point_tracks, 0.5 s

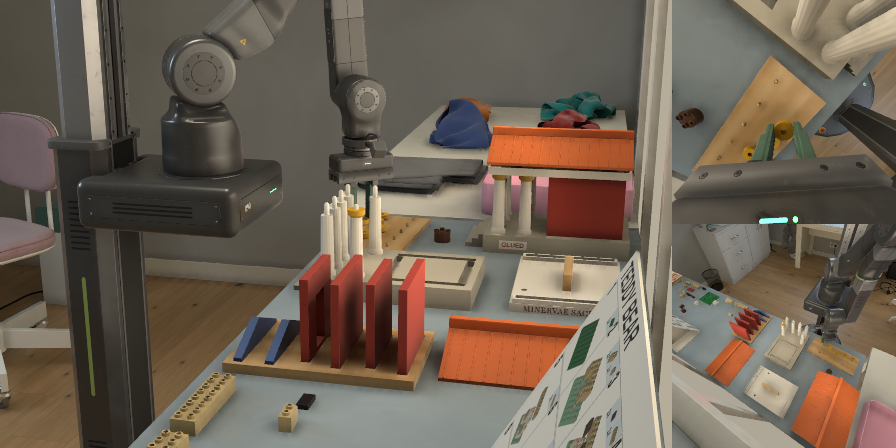R 47 -12 1763, 1 96 27, -91 12 -39, 25. Base. Camera 521, -1 -96 -27
0: (360.1, 152.9, 1.732)
1: (371.2, 215.0, 1.772)
2: (349.3, 217.9, 1.754)
base: (0.000, 0.000, 0.000)

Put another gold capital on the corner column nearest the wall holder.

0: (363.6, 111.0, 1.659)
1: (368.7, 177.4, 1.695)
2: (358.8, 178.6, 1.687)
